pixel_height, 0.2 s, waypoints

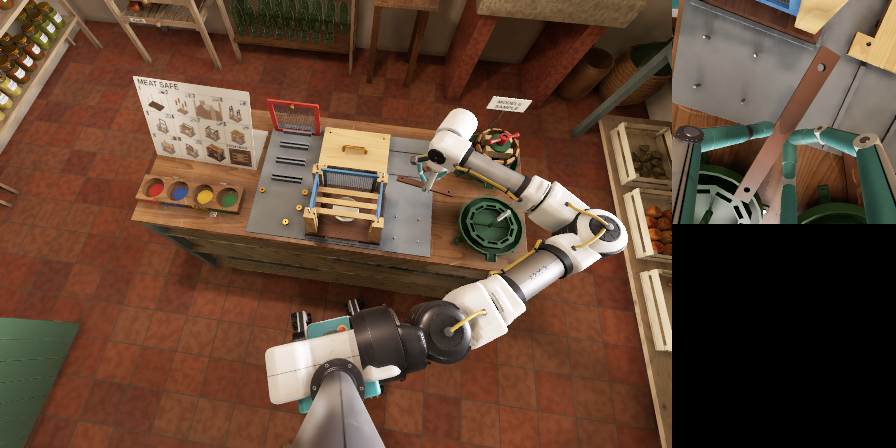R 299 919 496, 0 100 1, 33 -1 94, 12, tips 0 -18 198, 4 9 195, -4 9 195. Base. Camera 1072, 0 93 36, 100 1 0

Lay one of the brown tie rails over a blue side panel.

R420177213499467499488t500521492i484484491m515484491 B500500500
